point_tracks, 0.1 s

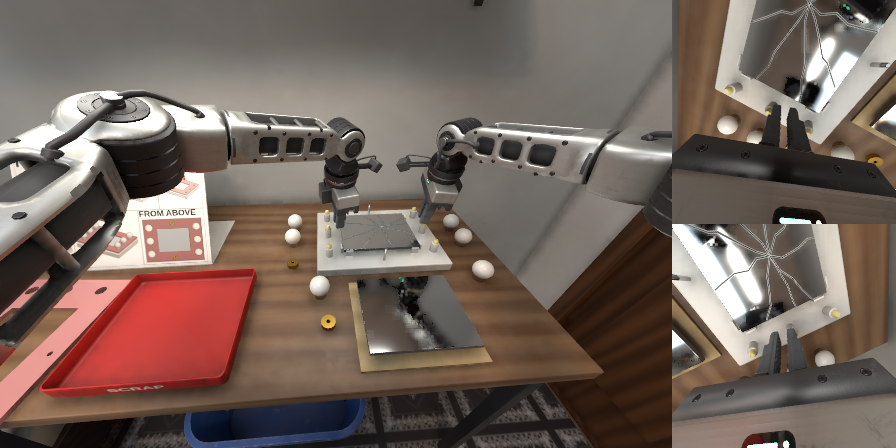R 224 -19 570, -3 68 73, 10 -73 68, 10. L 7 -8 552, -3 68 74, 28 71 -64, 10. Base. Head 6 35. Camera 1177, 0 -81 -58
0: (440.7, 176.1, 0.482)
1: (424.1, 219.7, 0.559)
2: (422.1, 211.3, 0.580)
10: (340.0, 179.7, 0.463)
11: (339.7, 224.0, 0.542)
12: (336.1, 215.3, 0.561)
base: (0.000, 0.000, 0.000)
head: (0.100, 0.620)

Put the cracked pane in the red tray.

0: (434.5, 173.0, 0.495)
1: (420.3, 216.1, 0.572)
2: (416.6, 208.0, 0.593)
10: (337.1, 175.8, 0.481)
11: (336.3, 219.5, 0.559)
12: (335.3, 211.0, 0.580)
